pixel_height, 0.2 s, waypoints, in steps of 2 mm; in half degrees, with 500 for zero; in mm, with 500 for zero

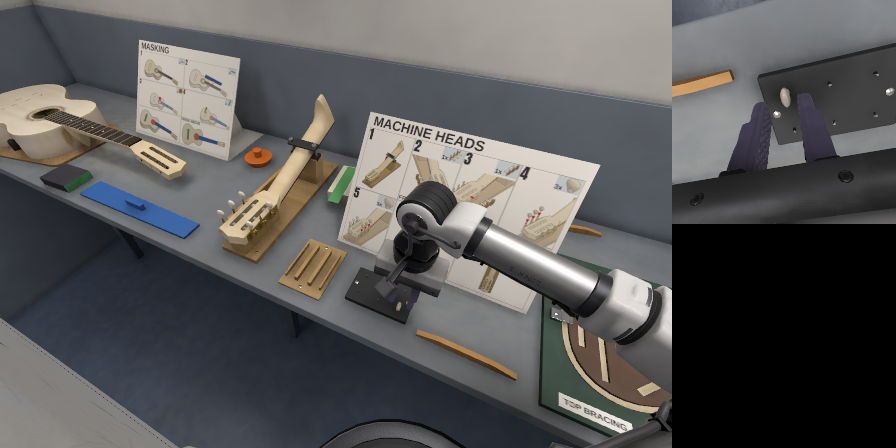R 124 514 315, 0 100 0, -89 0 45, 24. Camera 1416, 0 71 71, 100 0 0

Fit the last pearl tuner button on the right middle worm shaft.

R398304439501500500493
